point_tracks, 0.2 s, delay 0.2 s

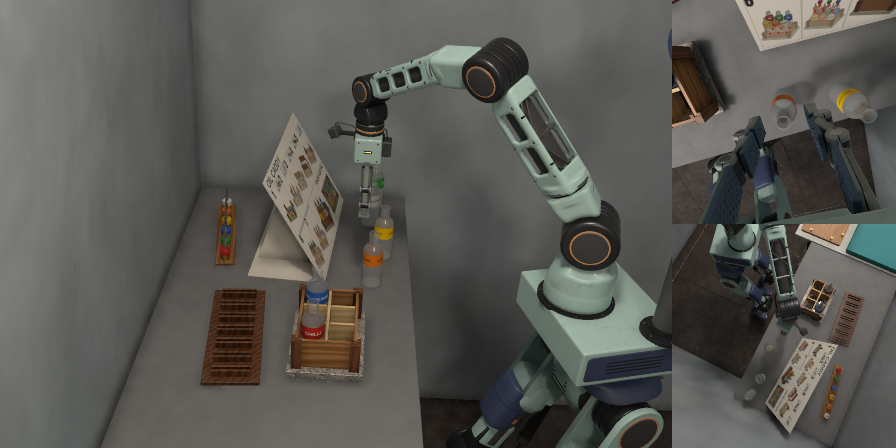R 68 -49 1824, -4 86 51, 8 -51 86, 50. Base. Camera 1110, 4 -86 -51
0: (367.0, 155.3, 1.762)
1: (363.2, 209.2, 1.794)
2: (364.8, 194.7, 1.853)
base: (0.000, 0.000, 0.000)

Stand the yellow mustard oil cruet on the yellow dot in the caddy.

0: (384.4, 142.6, 1.839)
1: (379.9, 194.4, 1.872)
2: (382.5, 180.9, 1.931)
